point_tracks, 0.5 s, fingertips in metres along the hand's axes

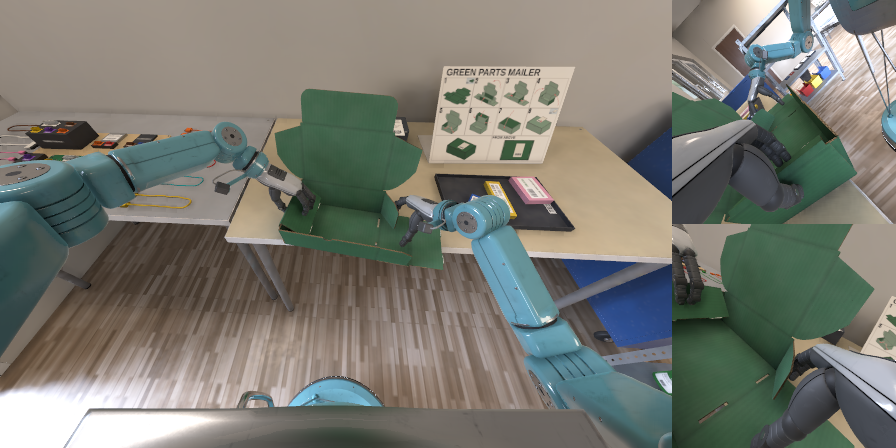R 169 4 607, -34 54 77, -11 -83 54, 89, tips 15 -5 124, 21 100 125, 4 98 126. L -110 -37 603, 11 62 78, -99 -1 15, 36, tips 15 -23 124, 21 -72 125, 4 -76 125. Base. Head 0 52. Camera 1318, 0 -62 -79
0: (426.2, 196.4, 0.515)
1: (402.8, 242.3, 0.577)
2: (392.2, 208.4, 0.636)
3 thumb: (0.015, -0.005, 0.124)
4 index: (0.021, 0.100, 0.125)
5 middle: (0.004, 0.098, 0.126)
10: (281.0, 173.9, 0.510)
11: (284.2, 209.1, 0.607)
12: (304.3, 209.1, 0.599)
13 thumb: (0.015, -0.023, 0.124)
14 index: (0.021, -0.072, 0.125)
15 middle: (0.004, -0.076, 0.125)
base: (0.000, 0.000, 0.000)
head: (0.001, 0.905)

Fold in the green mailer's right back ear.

0: (375.7, 198.0, 0.520)
1: (365.0, 240.3, 0.599)
2: (361.4, 205.8, 0.650)
3 thumb: (0.015, -0.005, 0.125)
4 index: (0.021, 0.098, 0.125)
5 middle: (0.004, 0.098, 0.125)
10: (281.2, 175.2, 0.513)
11: (286.8, 210.0, 0.609)
12: (301.4, 210.1, 0.603)
13 thumb: (0.017, -0.026, 0.124)
14 index: (0.020, -0.070, 0.125)
15 middle: (0.004, -0.076, 0.126)
